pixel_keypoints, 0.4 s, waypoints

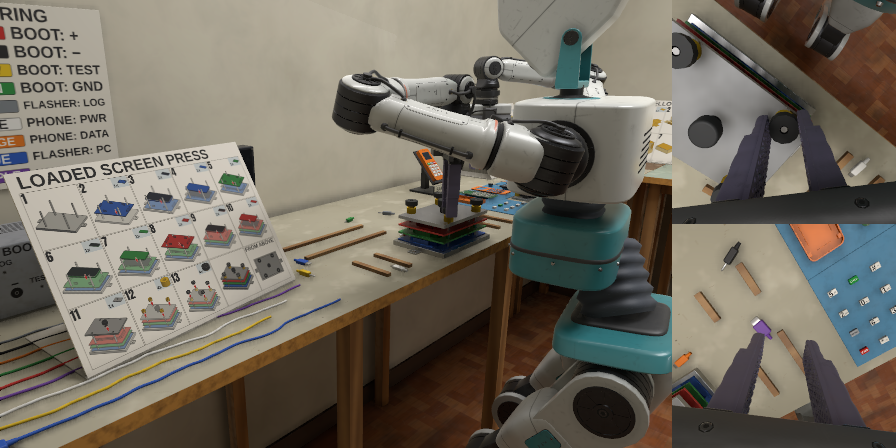R 409 -167 1409, 1 96 29, 100 -3 6, 40. L 253 -32 1116, 1 96 28, 2 28 -96, 28. Base. Camera 390, -1 -96 -28

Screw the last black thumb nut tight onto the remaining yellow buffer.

R646345500 L615397500612480504611474496 B500500500
